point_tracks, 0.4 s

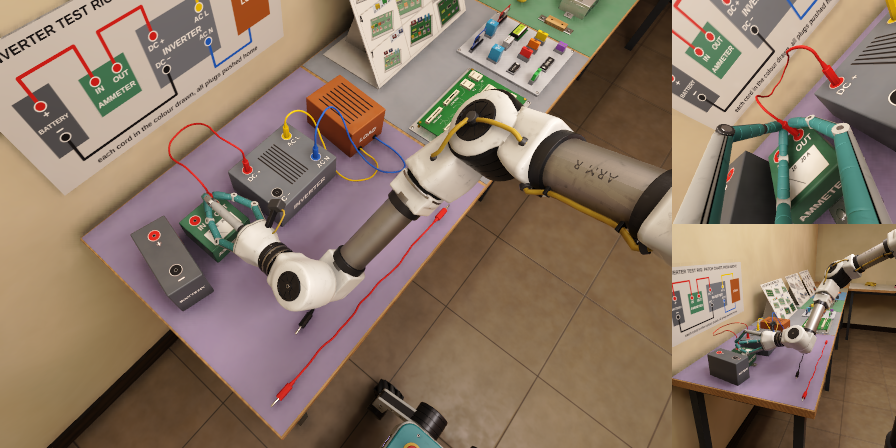R -250 -46 847, -68 -50 54, 32 46 83, 7, tips 0 -10 198, 15 5 199, -5 2 198. Base. Camera 819, 3 -47 -88
0: (242.8, 230.3, 0.782)
1: (204.5, 196.0, 0.836)
2: (212.3, 203.0, 0.858)
3: (0.000, -0.010, 0.198)
4: (0.015, 0.005, 0.199)
5: (-0.005, 0.002, 0.198)
base: (0.000, 0.000, 0.000)

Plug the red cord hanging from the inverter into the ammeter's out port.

0: (243.0, 230.0, 0.783)
1: (206.4, 197.7, 0.842)
2: (212.2, 202.9, 0.858)
3: (0.001, -0.007, 0.198)
4: (0.008, 0.002, 0.197)
5: (-0.002, 0.002, 0.198)
